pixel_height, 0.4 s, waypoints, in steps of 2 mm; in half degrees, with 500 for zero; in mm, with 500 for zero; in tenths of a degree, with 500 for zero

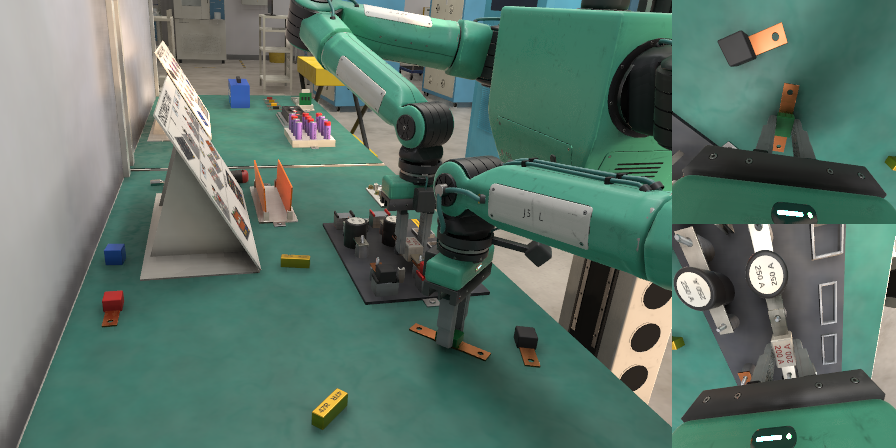R 146 387 872, 0 100 0, 97 0 22, 27. L 173 412 643, -1 100 0, -59 0 -81, 23. Base. Camera 1229, 2 38 93, 100 -4 0

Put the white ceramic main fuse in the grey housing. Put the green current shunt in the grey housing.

R410245420500500499513 L449331409500500500477 B500500500
